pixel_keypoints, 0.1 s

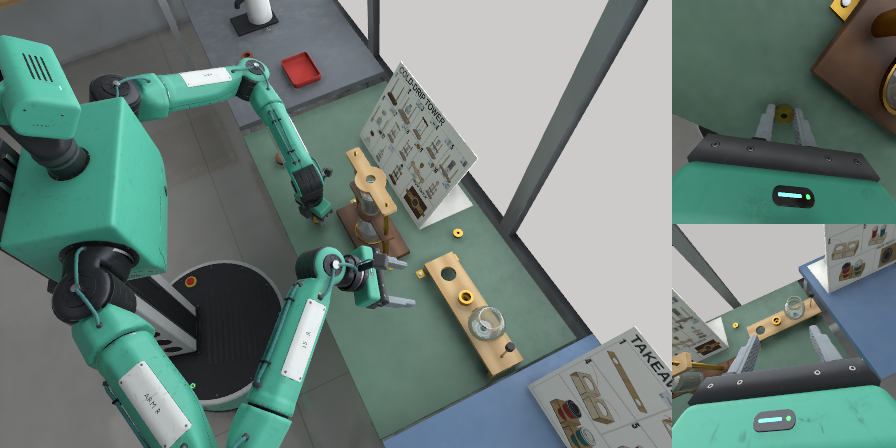R 140 124 916, 81 22 55, 11 86 -51, 74. L -58 -14 1390, 9 49 87, 74 55 -39, 27. Base. Camera 1215, -8 -49 -87

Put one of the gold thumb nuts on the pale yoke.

R521574500 L474456487484493489475483487 B500500500
